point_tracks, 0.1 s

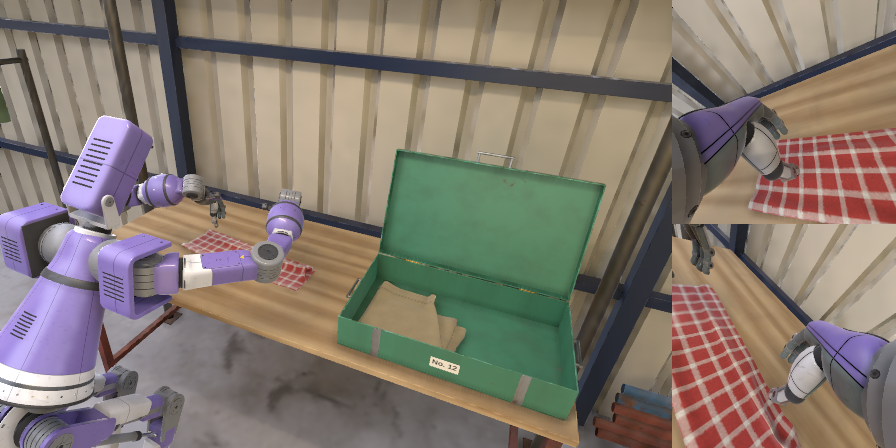R -204 33 1601, -14 86 49, -7 -50 86, 52, tips 15 13 124, 21 80 125, 4 81 125, -13 80 122. L -461 -17 1668, 7 86 51, -10 51 -85, 52, tips 15 -13 124, 21 -80 125, 4 -80 125, -12 -81 121. Base. Camera 947, 4 -87 -48
0: (283.8, 203.8, 1.542)
1: (280.8, 236.8, 1.570)
2: (281.6, 227.0, 1.632)
3: (0.015, 0.013, 0.124)
4: (0.021, 0.080, 0.125)
5: (0.004, 0.081, 0.125)
6: (-0.013, 0.080, 0.122)
10: (211.3, 191.5, 1.607)
11: (215.0, 223.4, 1.637)
12: (221.1, 214.3, 1.699)
13: (0.015, -0.013, 0.124)
14: (0.021, -0.080, 0.125)
15: (0.004, -0.080, 0.125)
16: (-0.012, -0.081, 0.121)
base: (0.000, 0.000, 0.000)

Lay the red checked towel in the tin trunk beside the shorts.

0: (280.3, 203.6, 1.552)
1: (278.1, 236.6, 1.578)
2: (276.6, 226.9, 1.639)
3: (0.015, 0.014, 0.124)
6: (-0.013, 0.081, 0.122)
10: (213.4, 194.8, 1.592)
11: (217.4, 227.0, 1.621)
12: (222.8, 217.7, 1.683)
15: (0.004, -0.081, 0.126)
